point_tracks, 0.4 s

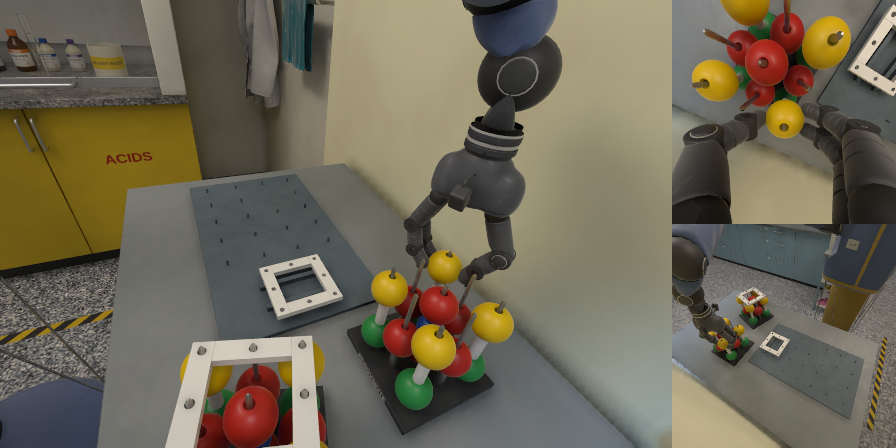R 169 58 477, -9 83 55, -75 -42 51, 42, tips 0 -33 176, 15 31 178, -15 32 178. Base. Camera 471, 9 -81 -59
0: (471.8, 191.9, 0.411)
1: (465.4, 271.4, 0.462)
2: (427.5, 251.9, 0.493)
3: (0.000, -0.033, 0.176)
4: (0.015, 0.031, 0.178)
5: (-0.015, 0.032, 0.178)
base: (0.000, 0.000, 0.000)

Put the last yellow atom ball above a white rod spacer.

0: (468.8, 197.7, 0.416)
1: (458.7, 273.3, 0.470)
2: (430.2, 258.5, 0.494)
3: (0.000, -0.024, 0.174)
4: (0.015, 0.025, 0.177)
5: (-0.015, 0.025, 0.177)
